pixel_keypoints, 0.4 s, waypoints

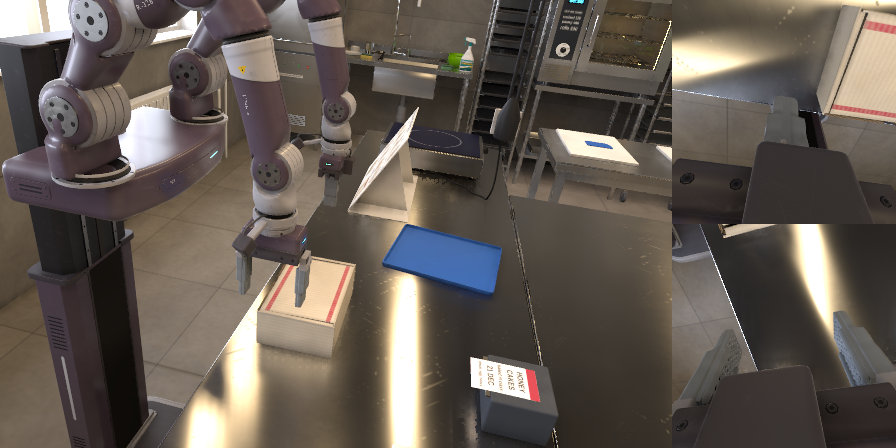R -107 113 847, -9 89 45, 97 19 -17, 88. L -13 -56 1195, -9 88 46, -24 43 -87, 0. Base. Camera 691, 9 -89 -46

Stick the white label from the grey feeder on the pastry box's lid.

R444508500410591500470612500 L501395500496469500498463500 B500500500
